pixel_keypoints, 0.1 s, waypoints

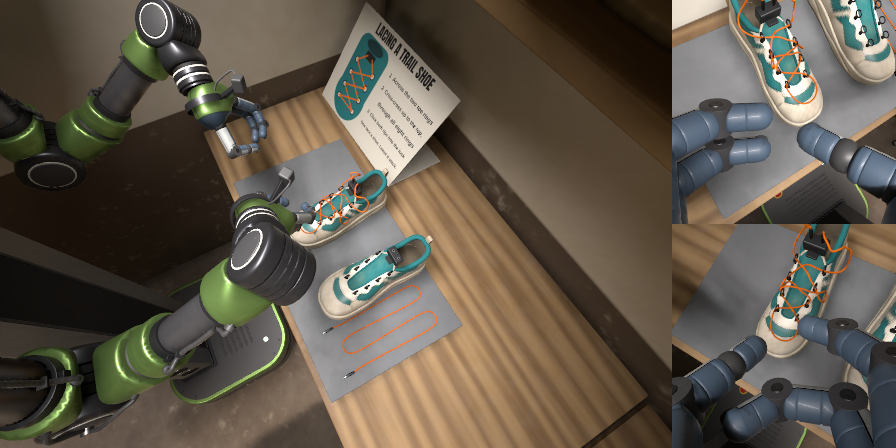R -79 -29 571, 24 -19 95, 87 47 -13, 1, tips 0 -20 145, 12 18 147, -12 -21 97. L -153 -160 630, 59 46 66, -13 86 -49, 15, tips 0 17 130, 12 -15 130, -12 -15 130. Base. Camera 800, 0 -41 -91

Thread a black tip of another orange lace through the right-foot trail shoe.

R429498495452474496464484495t500500500i500500500m500499500 L376321495423395494428373498t500500500i500500500m500499501 B499409496
